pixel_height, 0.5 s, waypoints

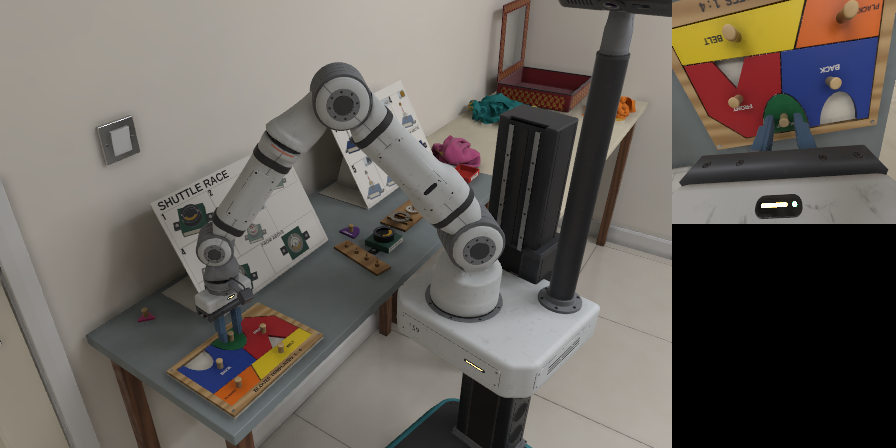R -251 811 918, 0 100 0, -67 -1 -74, 28. Base. Camera 844, -2 51 86, 100 3 0

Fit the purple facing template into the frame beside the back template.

R245294087500481500508 B500500500
